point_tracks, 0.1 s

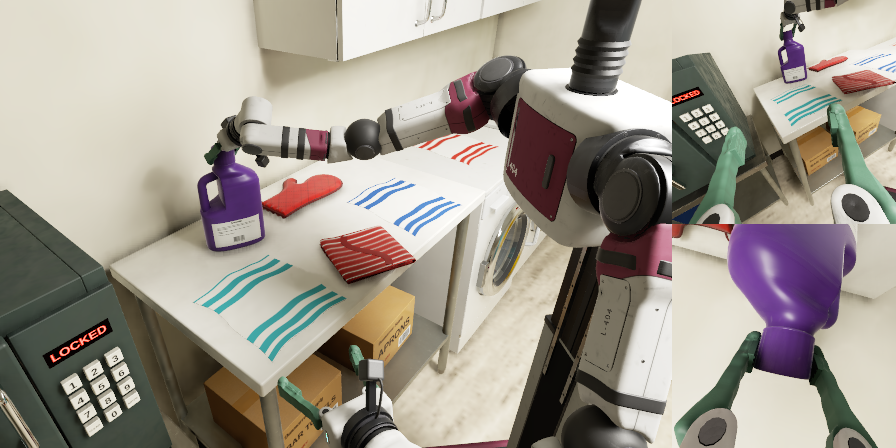R -290 -180 1150, -56 27 79, -67 41 -62, 55. L -21 215 656, -47 -32 83, 88 -28 39, 100. Camera 727, -2 -84 -54
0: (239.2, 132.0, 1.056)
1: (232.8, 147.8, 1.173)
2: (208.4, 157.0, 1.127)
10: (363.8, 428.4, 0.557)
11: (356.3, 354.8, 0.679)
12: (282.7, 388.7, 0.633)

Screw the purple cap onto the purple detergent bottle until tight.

0: (240.4, 133.9, 1.058)
1: (238.7, 147.9, 1.185)
2: (204.6, 160.8, 1.120)
10: (364.8, 428.3, 0.557)
11: (357.0, 354.7, 0.679)
12: (283.4, 388.6, 0.632)
